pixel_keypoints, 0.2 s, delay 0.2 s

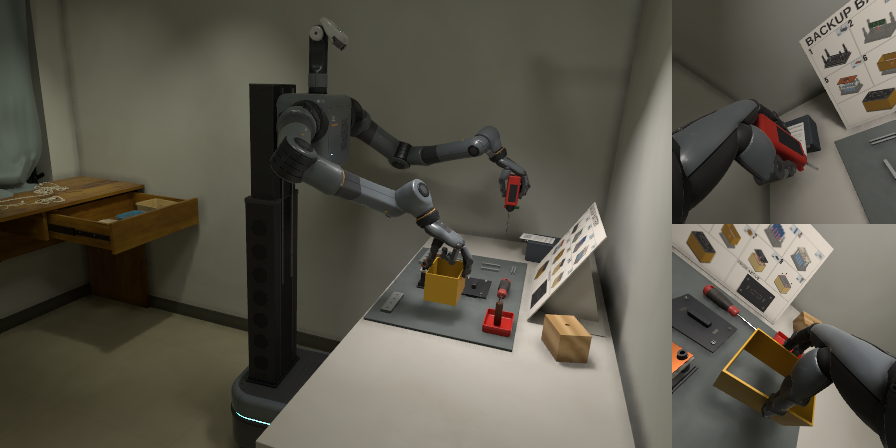R 303 120 1354, -3 96 28, 92 14 -37, 81, tips 16 -3 125, 28 95 125, 6 95 125, -13 42 57. L 631 -107 1773, -1 96 29, -98 -6 16, 36, tips 13 -21 123, 26 -72 125, 6 -75 125, -14 -67 121. Base. Camera 613, 3 -96 -28

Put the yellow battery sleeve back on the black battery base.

R616478491595538489627546493t502524502i499485501m500485499r500500500 L678403500668453499680453500t506468490i498520495m500512497r500500500 B500500500
